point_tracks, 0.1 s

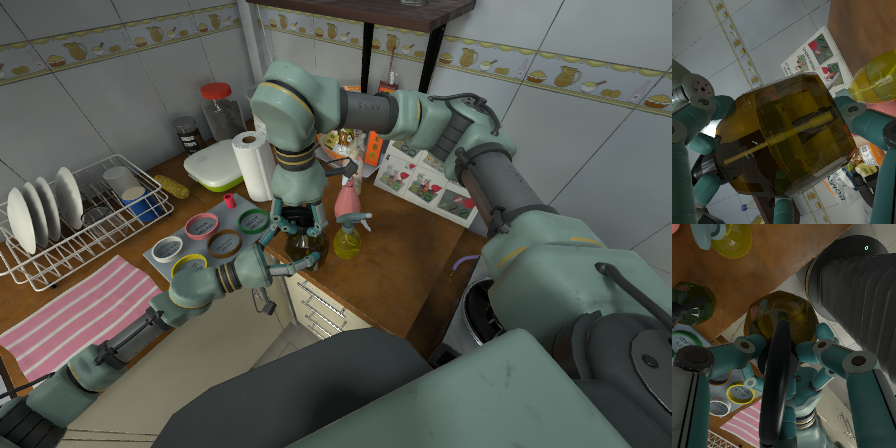R -60 0 507, 1 66 75, -25 73 -64, 31, tips 0 -27 146, 15 12 145, -20 14 145. L -68 53 567, 89 -34 30, 0 67 75, 93, tips 0 54 146, 48 -27 145, -47 -28 147. Base. Head -22 49. Camera 672, 0 -66 -75
0: (298.0, 174.6, 0.417)
1: (308.9, 214.1, 0.523)
2: (300.6, 232.6, 0.491)
3: (0.000, -0.027, 0.146)
4: (0.015, 0.012, 0.145)
5: (-0.020, 0.014, 0.145)
10: (251.1, 267.6, 0.531)
11: (306.6, 260.7, 0.609)
12: (302.0, 230.4, 0.525)
13: (0.000, 0.054, 0.146)
14: (0.048, -0.027, 0.145)
15: (-0.047, -0.028, 0.147)
base: (0.000, 0.000, 0.000)
head: (-0.390, 0.850)

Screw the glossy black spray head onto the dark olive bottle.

0: (297.4, 174.1, 0.417)
1: (307.2, 216.3, 0.518)
2: (301.1, 229.2, 0.496)
3: (0.002, -0.007, 0.137)
4: (-0.002, 0.009, 0.137)
5: (-0.007, -0.012, 0.134)
10: (251.9, 268.8, 0.529)
11: (307.1, 259.6, 0.603)
12: (303.3, 233.5, 0.529)
13: (0.000, 0.048, 0.146)
14: (0.039, -0.021, 0.145)
15: (-0.037, -0.024, 0.146)
base: (0.000, 0.000, 0.001)
